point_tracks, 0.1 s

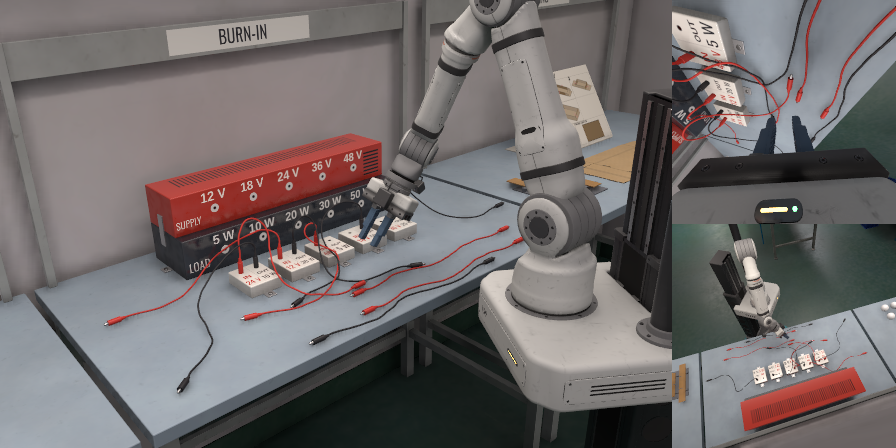R 75 30 1423, -46 87 18, 75 49 -45, 23. Base. Camera 708, -4 -92 -39
0: (394.7, 188.7, 1.401)
1: (361.4, 231.7, 1.432)
2: (376.3, 241.4, 1.413)
base: (0.000, 0.000, 0.000)

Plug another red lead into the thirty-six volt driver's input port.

0: (400.5, 202.0, 1.428)
1: (368.3, 246.0, 1.446)
2: (381.8, 253.7, 1.418)
